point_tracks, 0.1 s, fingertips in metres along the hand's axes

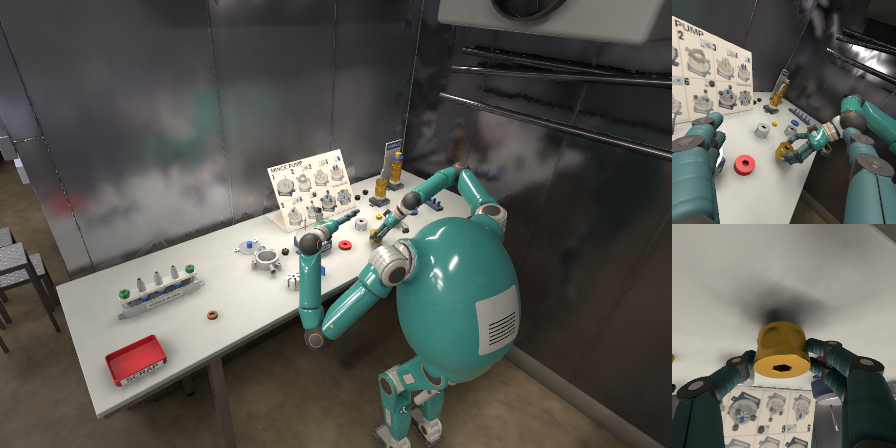R 178 46 1651, -52 58 63, -42 47 -78, 50, tips 0 -37 145, 12 31 147, -12 30 146. L 8 -32 1410, 39 -42 82, 87 -14 -48, 126, tips 0 75 145, 12 -74 147, -12 -74 147. Base. Camera 960, 4 -85 -53
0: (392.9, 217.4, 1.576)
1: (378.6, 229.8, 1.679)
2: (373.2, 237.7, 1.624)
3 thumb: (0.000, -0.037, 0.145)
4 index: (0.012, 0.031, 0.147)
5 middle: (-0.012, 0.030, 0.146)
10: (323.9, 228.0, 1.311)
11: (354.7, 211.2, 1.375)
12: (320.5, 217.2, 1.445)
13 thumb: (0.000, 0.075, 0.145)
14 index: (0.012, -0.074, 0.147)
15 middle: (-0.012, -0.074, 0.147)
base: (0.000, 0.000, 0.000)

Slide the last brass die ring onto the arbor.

0: (394.5, 207.9, 1.555)
1: (379.3, 221.7, 1.652)
2: (375.0, 227.8, 1.609)
3 thumb: (0.000, -0.009, 0.138)
4 index: (0.012, 0.007, 0.140)
5 middle: (-0.012, 0.008, 0.141)
10: (324.0, 228.2, 1.311)
11: (354.7, 211.3, 1.375)
12: (320.6, 217.3, 1.445)
